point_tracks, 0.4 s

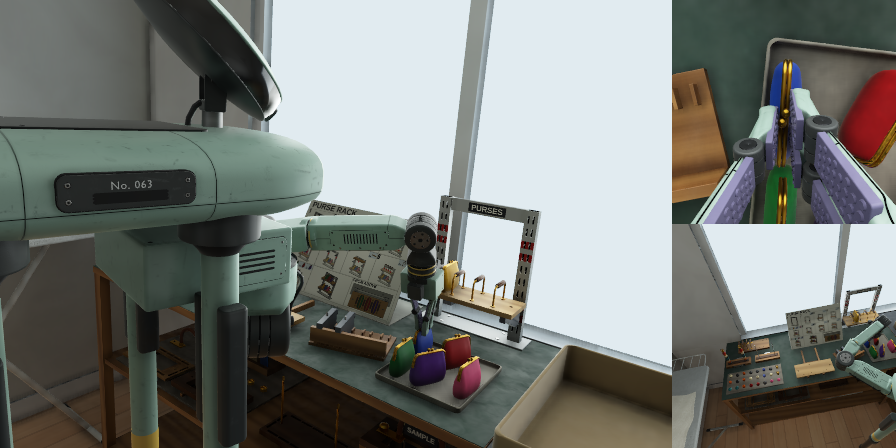R 204 235 1207, 9 88 46, 85 17 -50, 8. Base. Camera 1354, 6 -97 -23
0: (421.1, 280.3, 1.152)
1: (416.4, 321.3, 1.214)
2: (427.5, 324.4, 1.200)
base: (0.000, 0.000, 0.000)

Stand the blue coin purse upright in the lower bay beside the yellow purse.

0: (421.5, 276.8, 1.151)
1: (417.2, 318.1, 1.212)
2: (427.4, 321.0, 1.199)
